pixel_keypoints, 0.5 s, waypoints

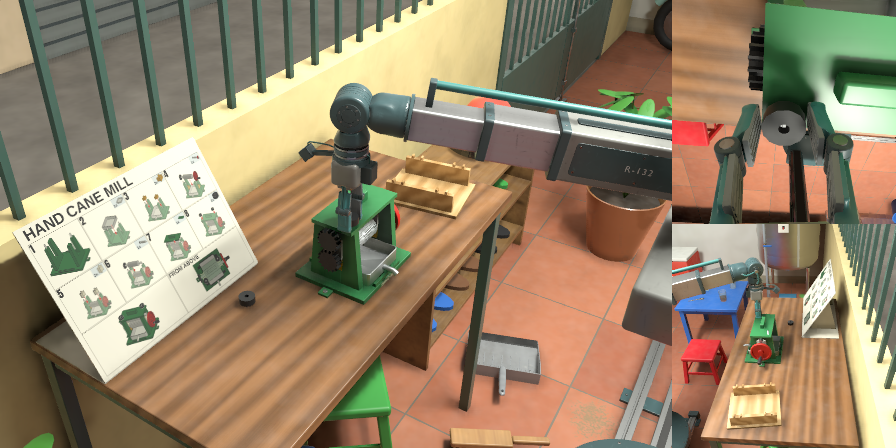R 27 -11 1307, 0 84 55, 43 -49 76, 39. Camera 883, 0 -84 -55

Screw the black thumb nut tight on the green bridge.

R513407500525498504502482496
